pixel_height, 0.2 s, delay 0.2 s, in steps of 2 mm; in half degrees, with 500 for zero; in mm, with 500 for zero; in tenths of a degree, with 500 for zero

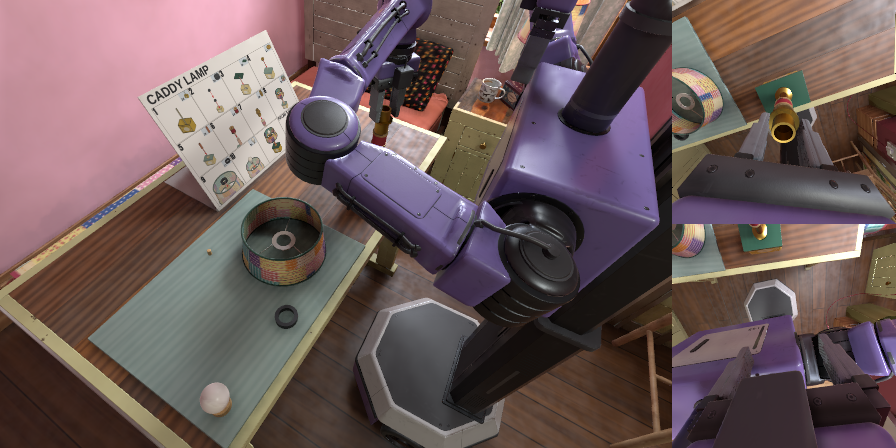R 343 270 600, 0 100 0, 46 0 89, 94. L 129 430 679, 0 100 0, 88 0 48, 41. Base. Camera 1436, 4 77 64, 100 -5 0

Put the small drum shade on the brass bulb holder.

R526061583 L384100518500498500500 B500500500
